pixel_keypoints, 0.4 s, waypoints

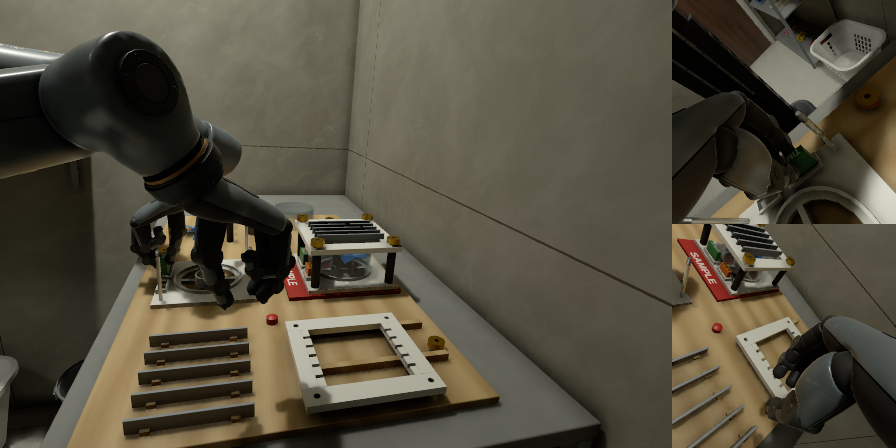R -100 71 416, -7 95 31, 75 -15 64, 21, tips 17 28 123, 25 66 125, 6 66 124, -13 40 67. L -312 60 704, -2 95 30, 99 -3 16, 4, tips 17 -37 123, 25 -59 124, 6 -57 125, -14 -43 56. Base. Camera 1171, 7 -95 -31

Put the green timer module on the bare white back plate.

R406433500390603504421590497t500500500i500500500m500499500r500501500 L331458501336554502326553502t503475489i499513495m500512494r500500500 B500500500
